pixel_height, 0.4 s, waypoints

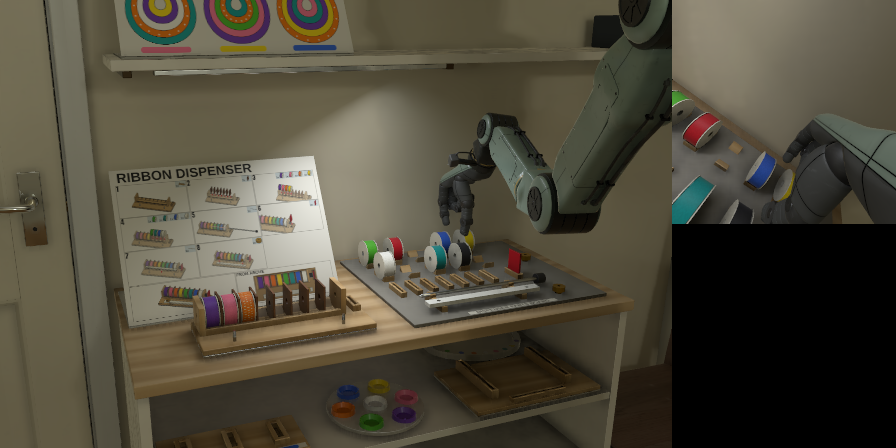R 276 449 1551, 0 100 0, -35 0 94, 42, tips 20 14 149, 20 98 150, 8 52 90, -13 48 80. Base. Camera 542, 0 28 96, 100 0 0

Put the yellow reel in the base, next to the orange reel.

R463218091501500500501t500500500i500500500m500500500r500500499 B500500500
